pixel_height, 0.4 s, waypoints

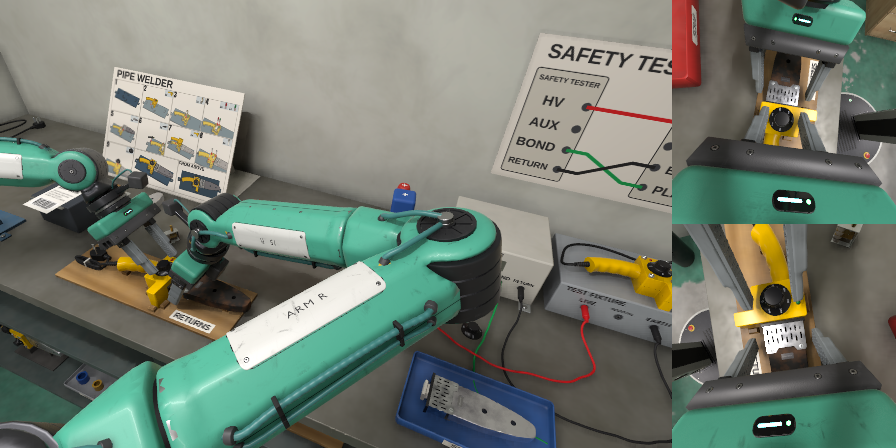R -256 559 511, -43 89 17, 36 0 93, 80. L -311 520 530, 55 81 -21, -36 0 -93, 44. Camera 599, 3 62 79, 100 -6 0

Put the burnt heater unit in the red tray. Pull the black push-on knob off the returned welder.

R189281040501500500465 L159259079500500500463
